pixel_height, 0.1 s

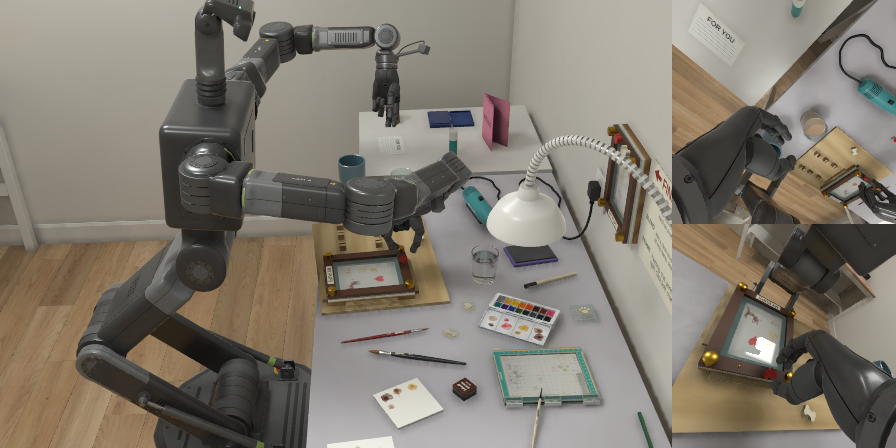R 102 1044 1566, 0 100 0, -98 0 21, 25, tips 15 26 124, 24 66 125, 6 66 125, -10 41 61, -21 39 56. L 98 916 2007, -12 47 -88, -6 -88 -46, 23, tips 15 -27 124, 24 -66 125, 6 -66 125, -10 -40 66, -21 -39 59. Base. Camera 1117, -3 53 85, 100 5 0

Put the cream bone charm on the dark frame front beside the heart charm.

R405240079500557500500t500501500i500500500m500500500r500500502l500501502 L390117201500500500501t500500500m500500500l499500499 B500500500
